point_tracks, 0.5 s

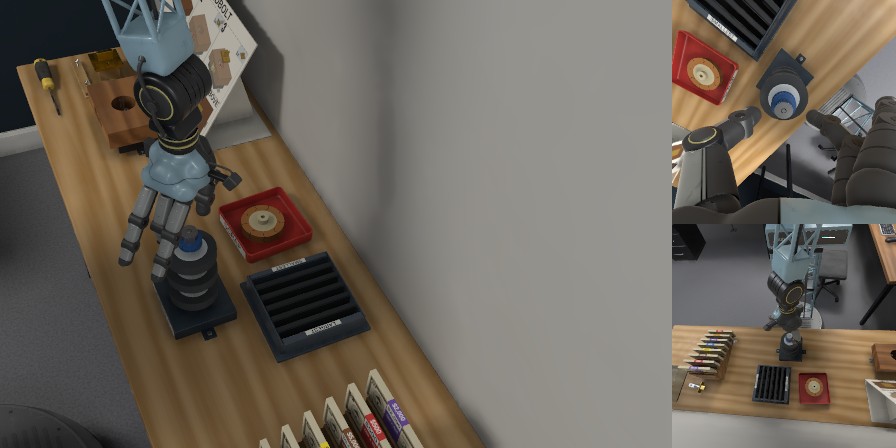R -248 -4 1211, -8 67 74, -46 63 -62, 61, tips 0 -43 176, 30 119 162, 0 41 178, -30 120 161. Camera 1944, 9 -67 -74
0: (181.1, 168.4, 1.123)
1: (200.8, 205.6, 1.236)
2: (172.0, 236.3, 1.186)
3: (0.000, -0.043, 0.176)
4: (0.030, 0.119, 0.162)
5: (0.000, 0.041, 0.178)
6: (-0.030, 0.120, 0.161)

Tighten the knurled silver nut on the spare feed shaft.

0: (162.3, 139.1, 1.098)
1: (201.8, 179.3, 1.212)
2: (160.9, 220.5, 1.144)
3: (0.000, -0.058, 0.176)
4: (0.030, 0.125, 0.157)
5: (0.000, 0.056, 0.178)
6: (-0.030, 0.124, 0.157)
